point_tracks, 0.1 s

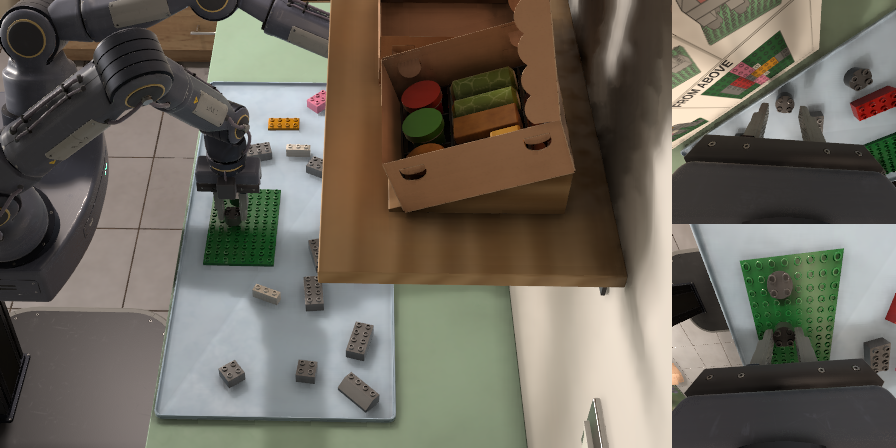R -190 -22 1962, 0 69 72, 100 3 -3, 30. L 82 -136 2054, 1 69 72, -64 56 -53, 43. Base. Camera 1449, -1 -69 -72
0: (226.7, 163.5, 1.875)
1: (217.9, 210.9, 1.963)
2: (245.1, 211.7, 1.961)
10: (378.9, 103.9, 1.967)
11: (367.6, 161.0, 2.037)
12: (387.9, 143.7, 2.070)
base: (0.000, 0.000, 0.000)

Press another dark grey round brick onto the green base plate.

0: (227.7, 166.1, 1.880)
1: (226.6, 213.6, 1.967)
2: (238.2, 213.8, 1.967)
10: (378.3, 111.1, 1.980)
11: (367.1, 167.6, 2.049)
12: (387.2, 150.4, 2.083)
